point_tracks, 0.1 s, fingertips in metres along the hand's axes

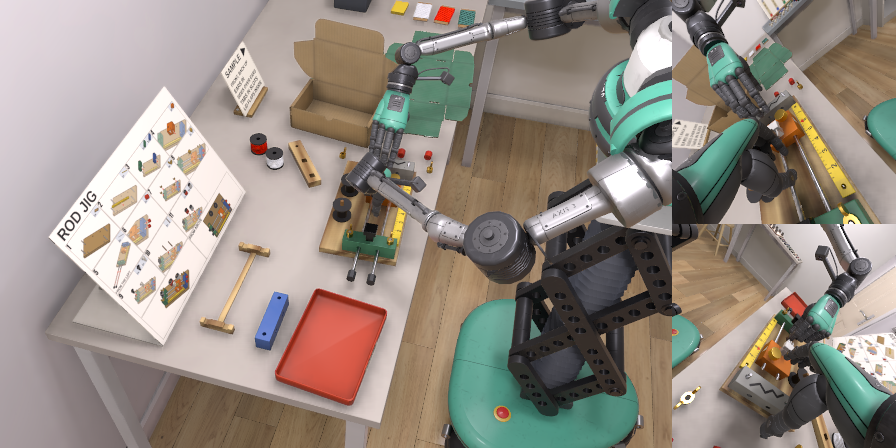R 132 -177 1582, -12 72 69, -22 66 -72, 96, tips 15 -9 124, 21 104 125, 4 105 125, -13 105 121, -27 101 104. L 95 -42 1492, -1 66 75, -23 73 -65, 12, tips 15 -28 124, 15 -66 125, 7 -44 74, -10 -40 66, -21 -39 59. Base. Camera 1157, 1 -67 -75
0: (400.0, 106.5, 1.499)
1: (394.5, 135.0, 1.623)
2: (386.6, 163.2, 1.540)
3 thumb: (0.015, -0.009, 0.124)
4 index: (0.021, 0.104, 0.125)
5 middle: (0.004, 0.105, 0.125)
6 ring: (-0.013, 0.105, 0.121)
7 little: (-0.027, 0.101, 0.104)
10: (380.3, 165.2, 1.402)
11: (375.9, 209.4, 1.481)
12: (378.6, 199.2, 1.502)
13 thumb: (0.015, -0.028, 0.124)
14 index: (0.015, -0.066, 0.125)
15 middle: (0.007, -0.044, 0.074)
16 ring: (-0.010, -0.040, 0.066)
17 little: (-0.021, -0.039, 0.059)
base: (0.000, 0.000, 0.000)

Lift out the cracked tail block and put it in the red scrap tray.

0: (399.8, 107.2, 1.501)
1: (393.6, 138.3, 1.616)
2: (387.3, 160.7, 1.550)
3 thumb: (0.015, 0.006, 0.124)
4 index: (0.021, 0.090, 0.125)
5 middle: (0.004, 0.093, 0.125)
6 ring: (-0.013, 0.092, 0.121)
7 little: (-0.027, 0.092, 0.108)
16 ring: (-0.010, -0.040, 0.065)
